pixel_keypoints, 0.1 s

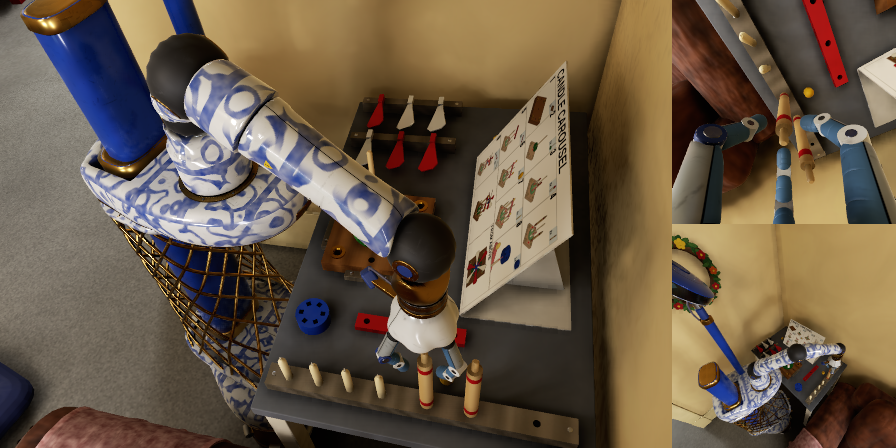R 124 186 782, 14 64 75, 95 -29 7, 45, tips 0 -31 147, 25 15 147, -27 15 147. Base. Camera 1694, -14 -64 -75

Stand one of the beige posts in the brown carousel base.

R586643526570715523606698522t500506500i495497500m505497500 B500500500
